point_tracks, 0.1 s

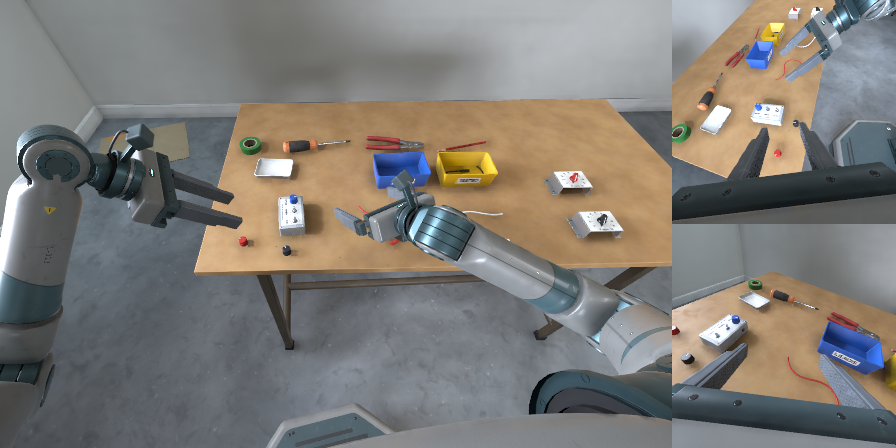R 68 -48 727, -38 -24 90, 89 -37 27, 128. L -202 -28 608, 61 22 76, 41 73 -55, 55. Camera 626, 0 -61 -79
0: (393.7, 213.0, 0.619)
1: (336.3, 213.7, 0.706)
2: (392.5, 190.7, 0.747)
10: (164.3, 189.2, 0.516)
11: (233.3, 222.8, 0.587)
12: (224.0, 195.0, 0.628)

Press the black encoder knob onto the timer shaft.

0: (392.5, 215.2, 0.624)
1: (335.6, 216.0, 0.712)
2: (391.5, 193.1, 0.753)
10: (215.2, 199.9, 0.562)
11: (264.4, 241.6, 0.631)
12: (259.8, 212.9, 0.675)
